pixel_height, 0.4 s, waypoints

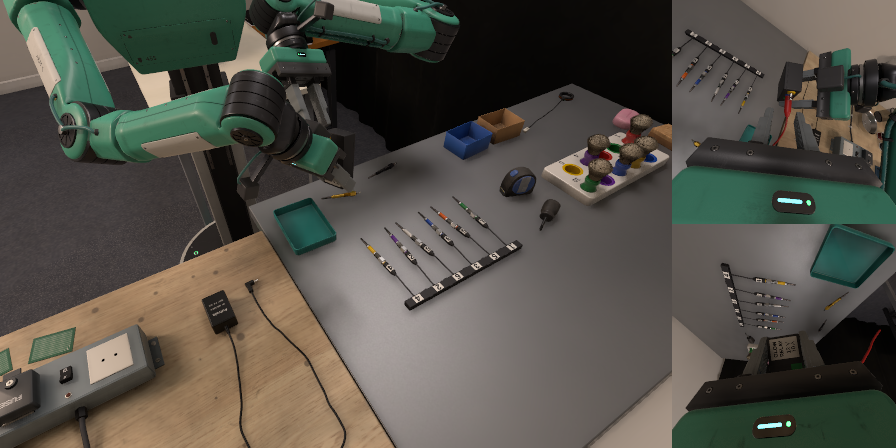R -10 412 504, 47 82 33, -74 17 65, 43. L -45 348 583, 32 66 -68, -71 -31 -63, 31. Camera 630, -2 72 70, 100 2 0

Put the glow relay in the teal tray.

R324179200471483509490 L352113267504527487514
